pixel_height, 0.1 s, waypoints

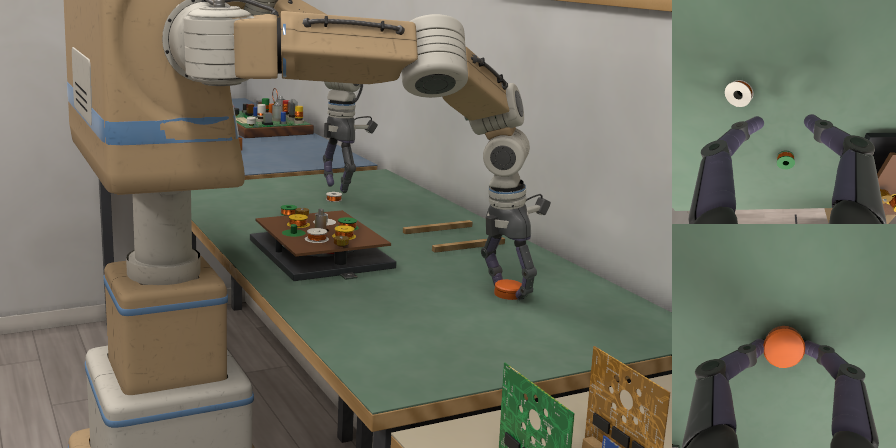R 307 527 1380, 12 99 6, 48 0 -88, 40, tips 0 -28 145, 0 28 146. L 17 485 1878, -3 100 -3, 45 -2 -89, 47, tips 0 32 146, 0 -32 147. Base. Camera 543, 1 30 96, 100 -3 0

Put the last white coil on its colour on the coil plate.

R508285017500500500486t500535484i500450471 L335179051503517496499t500499500i500500500 B500500500
